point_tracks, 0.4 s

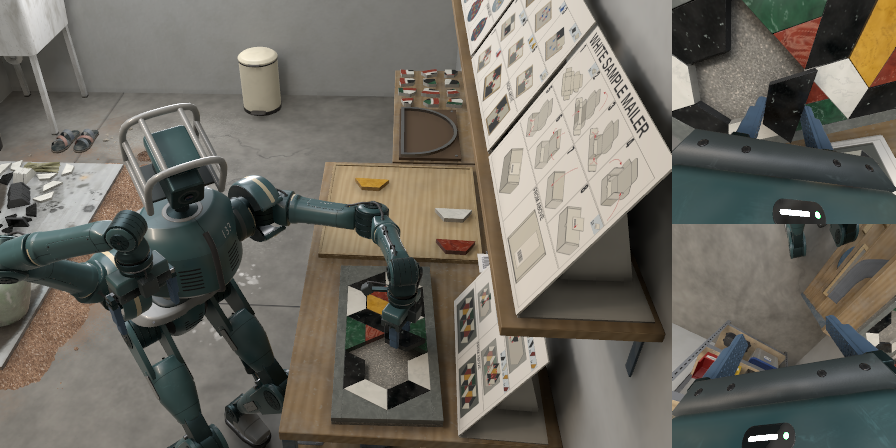R -376 177 1367, 3 79 61, 72 -44 53, 110. L 156 270 1649, 3 78 62, 53 -54 65, 48. Base. Camera 2130, -3 -79 -61
0: (135.5, 266.5, 1.294)
1: (119.0, 328.2, 1.333)
2: (175.2, 295.2, 1.402)
10: (400.8, 299.0, 1.575)
11: (405.7, 325.3, 1.672)
12: (392.4, 343.5, 1.627)
base: (0.000, 0.000, 0.000)

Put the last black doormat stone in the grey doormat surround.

0: (135.5, 266.4, 1.294)
1: (119.0, 328.0, 1.333)
2: (175.2, 295.0, 1.402)
10: (401.5, 304.8, 1.569)
11: (406.1, 332.5, 1.662)
12: (394.4, 348.2, 1.624)
